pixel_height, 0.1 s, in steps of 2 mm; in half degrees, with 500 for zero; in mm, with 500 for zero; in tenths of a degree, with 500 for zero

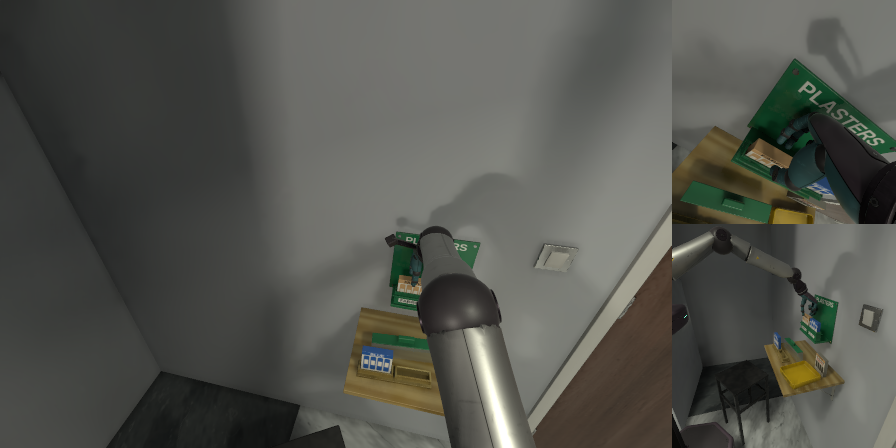R 232 677 705, -6 100 -3, 25 5 97, 34, tips 15 22 124, 24 71 125, 6 71 125, -10 40 65, -22 40 59. Base. Camera 1787, 0 57 82, 100 0 0

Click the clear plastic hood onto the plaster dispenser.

R415274567500499499495t500502500i500499500m500500501r500500500l500499501 B500500500
